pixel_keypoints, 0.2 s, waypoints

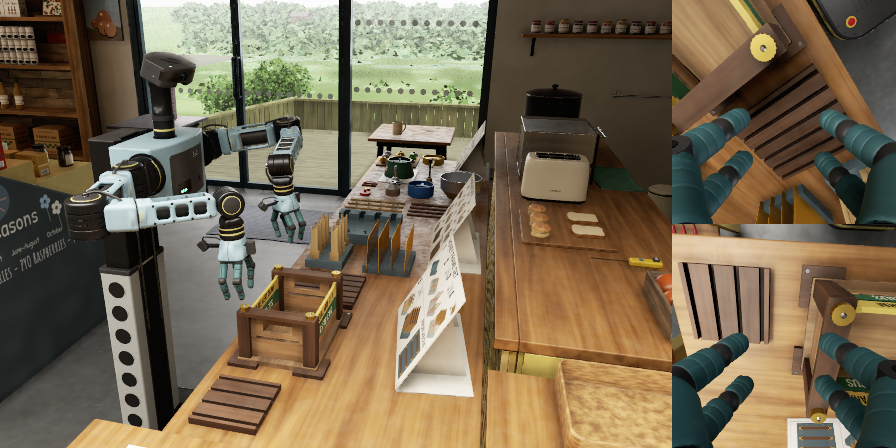R -239 159 1431, 7 95 29, 18 -30 94, 50, tips 19 -33 131, 19 33 131, -19 32 131, -19 -32 131. L -143 31 1782, 8 93 36, -61 -23 75, 49, tips 18 33 131, 19 -32 131, -19 -33 131, -19 33 131. Base. Camera 1676, 0 -94 -35

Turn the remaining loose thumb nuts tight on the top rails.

R394521486397600482402581489t500500500i500500500m500500500r500500500 L450449505446501505463508505t500501500i500500500m500500500r500500500 B500500500
